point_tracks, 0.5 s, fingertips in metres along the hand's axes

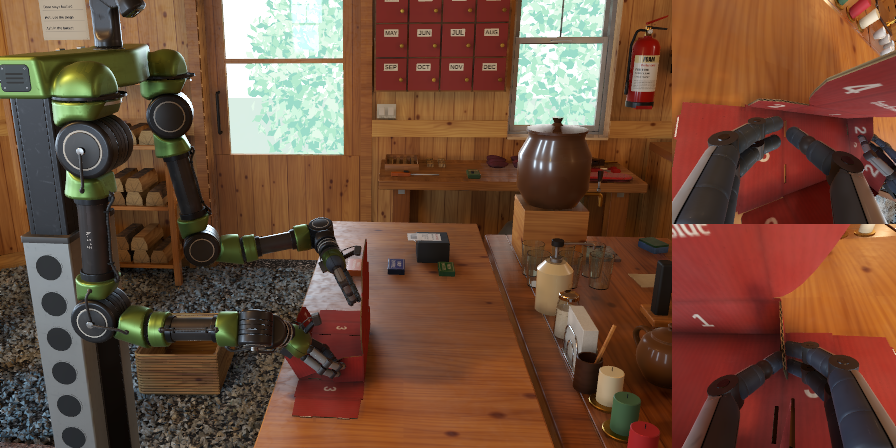R 3 332 1561, 80 57 20, 2 30 -95, 0, tips 0 -6 143, 12 7 144, -12 8 147. L 46 202 1827, 44 85 -28, -16 -24 -96, 4, tips 0 11 145, 12 -10 146, -12 -10 146. Base. Camera 1650, -1 -95 -30
0: (294.5, 338.2, 1.537)
1: (336.3, 363.5, 1.571)
2: (336.5, 367.8, 1.551)
3 thumb: (0.000, -0.006, 0.143)
4 index: (0.012, 0.007, 0.144)
5 middle: (-0.012, 0.008, 0.147)
10: (332.4, 259.1, 1.861)
11: (351.3, 296.7, 1.816)
12: (352.4, 297.8, 1.839)
13 thumb: (0.000, 0.011, 0.145)
14 index: (0.012, -0.010, 0.146)
15 middle: (-0.012, -0.010, 0.146)
base: (0.000, 0.000, 0.000)

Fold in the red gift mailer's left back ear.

0: (296.0, 342.5, 1.541)
1: (336.8, 368.5, 1.575)
2: (337.1, 372.9, 1.556)
3 thumb: (0.000, 0.016, 0.130)
4 index: (0.012, -0.011, 0.137)
5 middle: (-0.012, -0.014, 0.135)
10: (357.2, 273.3, 1.908)
11: (376.8, 306.4, 1.841)
12: (378.1, 309.4, 1.864)
13 thumb: (0.000, 0.012, 0.146)
14 index: (0.012, -0.010, 0.147)
15 middle: (-0.012, -0.011, 0.147)
